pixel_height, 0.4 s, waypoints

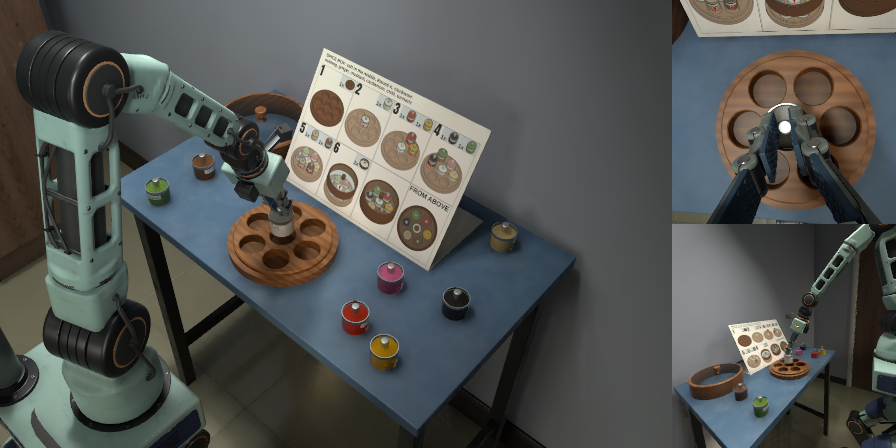R -109 936 990, 20 90 38, 89 0 -46, 14. Base. Camera 1053, 0 71 71, 100 0 0

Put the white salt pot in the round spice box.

R280207110500500500486
